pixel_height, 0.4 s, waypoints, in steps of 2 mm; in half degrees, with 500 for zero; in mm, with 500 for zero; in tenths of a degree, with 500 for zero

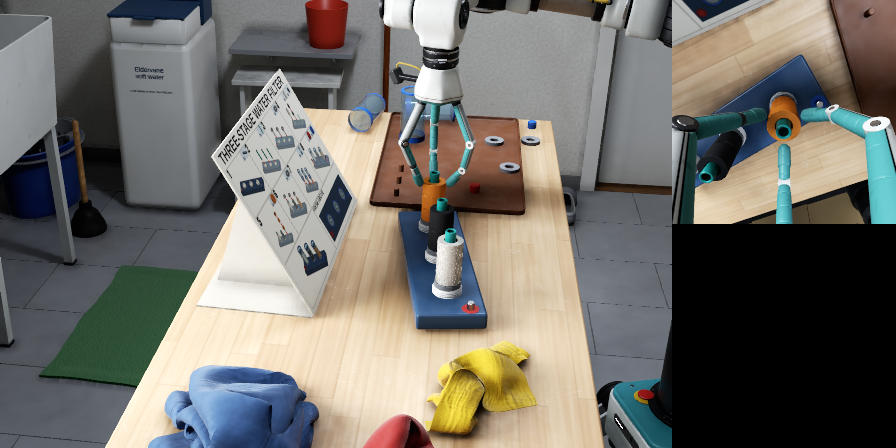R 174 692 1533, 0 100 0, 88 0 48, 45, tips 0 -29 199, 24 14 199, -25 15 200. Base. Camera 1642, 0 46 89, 100 0 0

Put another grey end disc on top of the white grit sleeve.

R444141496500502500508t500496500i504502500m496502500 B500500500
